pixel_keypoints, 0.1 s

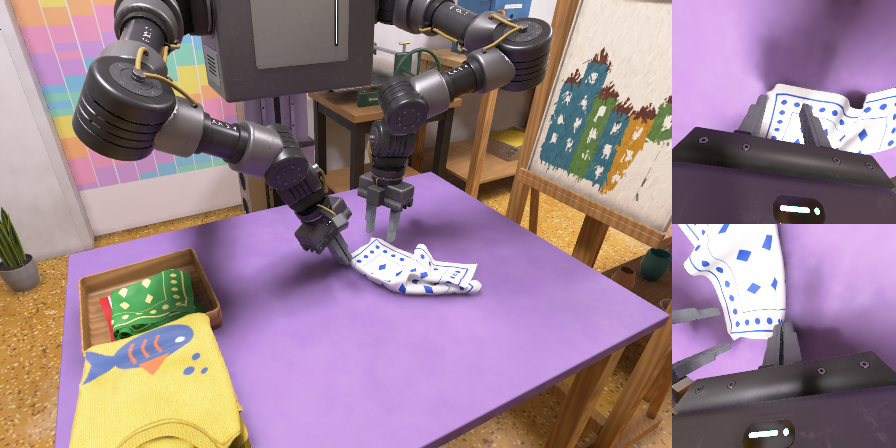R 17 68 870, 43 71 56, -57 69 -44, 2. L 98 16 924, -6 88 47, 75 35 -57, 46. Base. Camera 1335, 0 -85 -52

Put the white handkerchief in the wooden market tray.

R481485500509543499505551502 L547440505554523505530507504
